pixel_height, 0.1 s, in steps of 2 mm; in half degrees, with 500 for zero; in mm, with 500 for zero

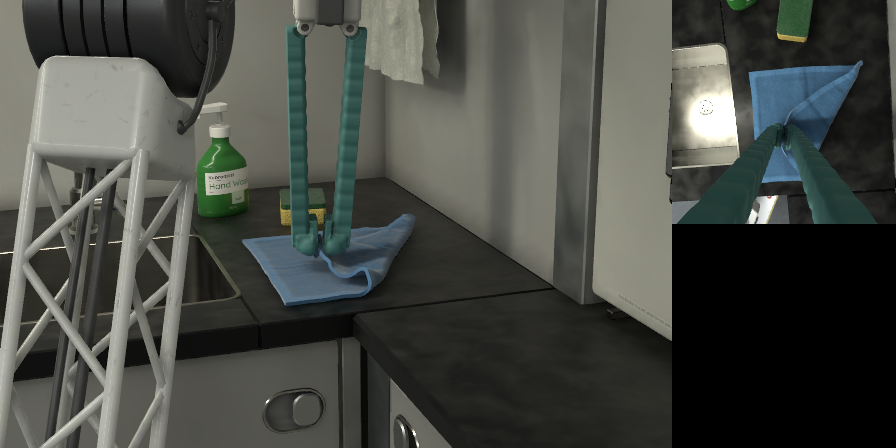R -25 394 1331, -4 100 -1, 100 5 9, 4. Camera 1527, 0 28 96, 100 2 0

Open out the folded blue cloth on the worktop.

R320232568500500500496
